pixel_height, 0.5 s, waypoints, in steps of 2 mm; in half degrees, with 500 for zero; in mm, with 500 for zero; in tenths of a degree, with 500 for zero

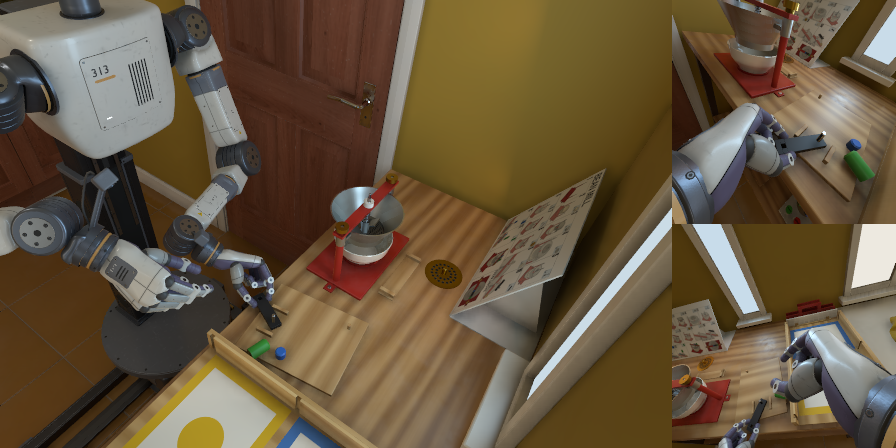R -178 570 454, 62 65 45, 59 0 -81, 18, tips 15 24 124, 15 70 125, 6 43 74, -10 40 66, -22 39 60. L -109 826 609, 42 64 -65, -84 0 -54, 10, tips 15 -29 124, 16 -65 125, 7 -44 67, -10 -40 59, -21 -40 54. Base. Camera 1686, 5 69 72, 100 -8 0

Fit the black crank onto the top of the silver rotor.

R198278558500500500501t500500500i500499500m500500500r500500500l501501499 L260291442500503500490t501483495i502516495m500499496r500499497l500499498 B500500500
